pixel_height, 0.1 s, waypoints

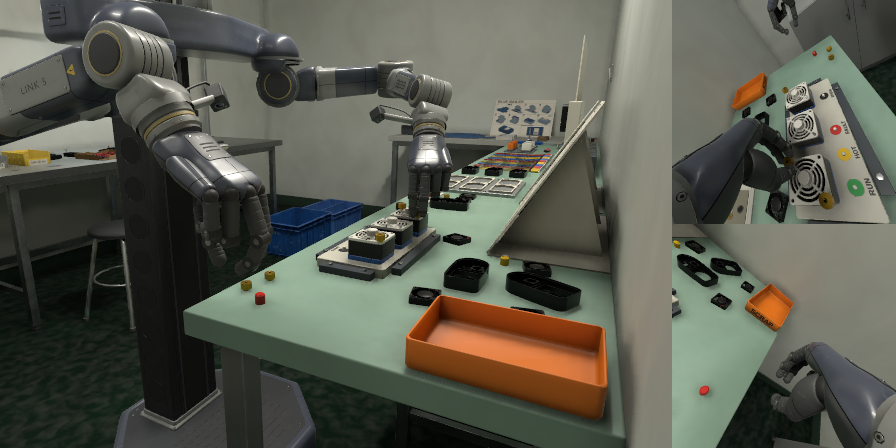R -112 168 484, 0 100 0, 88 0 -47, 23, tips 15 28 125, 23 66 126, 6 66 125, -10 40 66, -21 39 59. L 154 198 852, 1 100 0, 16 0 99, 7, tips 15 -36 124, 23 -58 125, 6 -57 125, -10 -43 56, -22 -42 51. Base. Camera 267, 0 26 97, 100 0 0

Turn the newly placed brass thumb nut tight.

R232257099500500500499t500500500i500500500m500500500r500500500l500500500 L417208069501545500493t501488496i499506498m500504498r500500500l500500500 B500500500
